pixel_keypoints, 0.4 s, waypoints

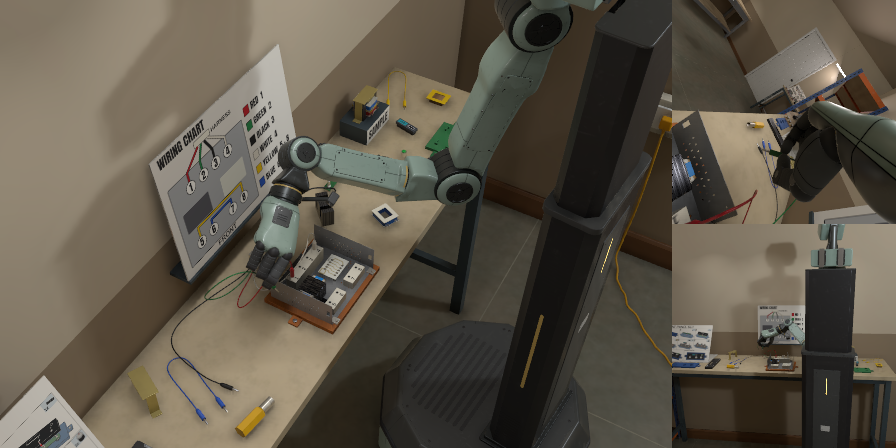R -142 116 1722, -39 83 39, 3 44 -90, 0, tips 23 43 129, 25 64 131, 8 54 76, -13 52 67. Base. Camera 1472, 0 -69 -73

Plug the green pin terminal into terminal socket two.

R479468532443536516446544517t501507497i501494497m500500500r500500500 B500500500
